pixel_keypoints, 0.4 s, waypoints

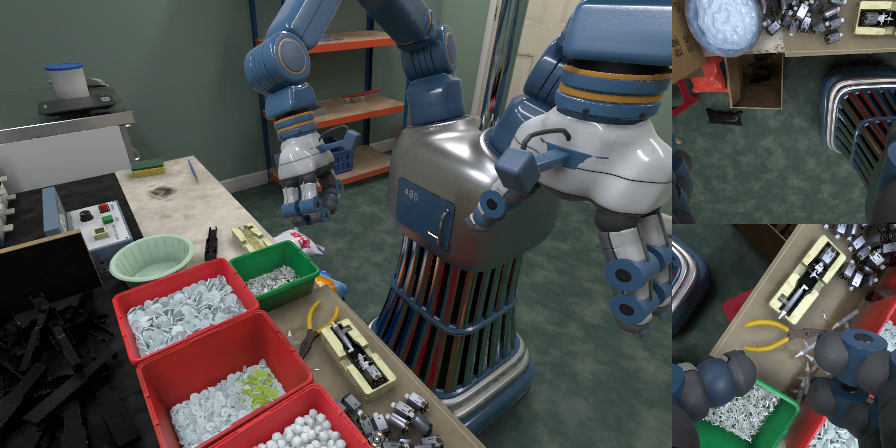R -21 -20 592, 28 93 22, -42 32 -85, 29, tips 0 -26 107, 15 25 109, -15 25 109. L 180 22 323, 1 85 52, -55 -43 71, 115, tips 0 72 116, 15 -71 117, -15 -71 117. Camera 510, -1 -85 -52

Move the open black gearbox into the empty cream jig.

R506429351542556318521573329t500501501i500499501m500499501 L761332508
